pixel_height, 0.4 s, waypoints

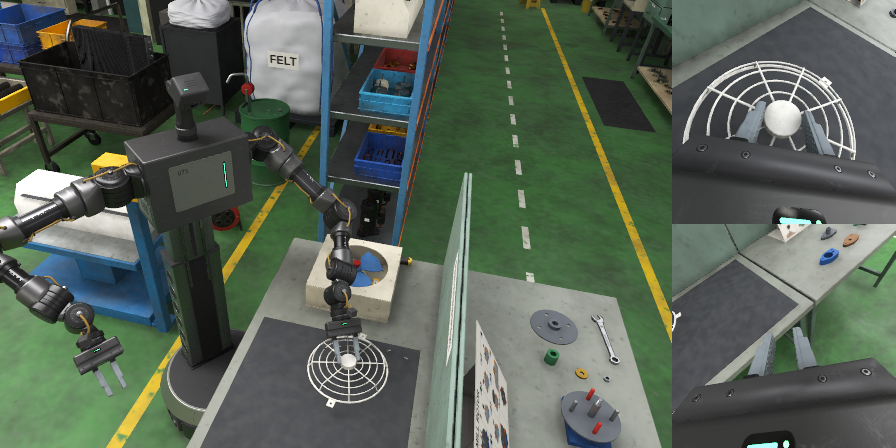R -526 1125 768, 55 57 -61, -74 0 -67, 26. L 92 1273 997, 19 57 -80, -97 -1 -24, 50. Base. Camera 1363, 2 60 80, 100 -4 0

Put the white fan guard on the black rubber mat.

R115387238500500500500 L346370038500501499490 B500500500
